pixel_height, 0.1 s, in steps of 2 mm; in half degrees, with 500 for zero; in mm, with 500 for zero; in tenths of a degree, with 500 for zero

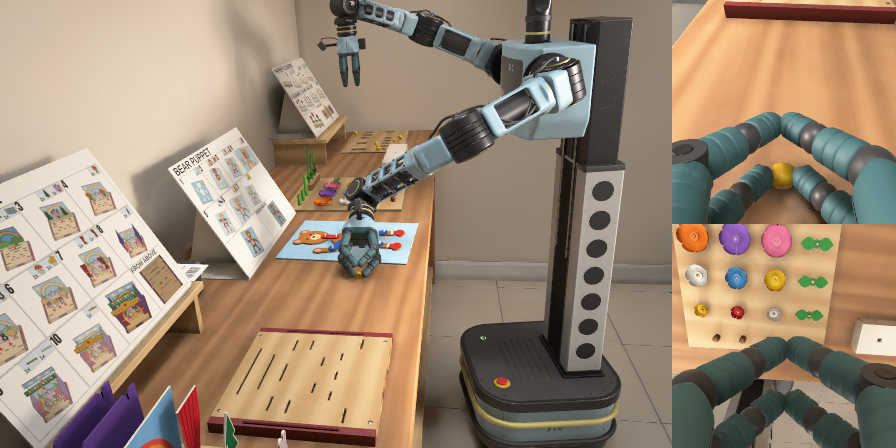R 32 218 1738, 3 100 0, 10 0 99, 0, tips 19 -5 130, 19 8 131, -19 7 130, -19 -7 130. L 10 534 1095, -12 45 -88, -99 0 13, 0, tips 19 4 131, 19 -8 131, -19 -14 131, -19 13 131. Base. Camera 1343, -3 37 93, 100 7 0

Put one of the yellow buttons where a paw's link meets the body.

Rt500501500i500497499m500497498r500503499 L356264407t500496498i500504498m500506498r500493498 B500500500
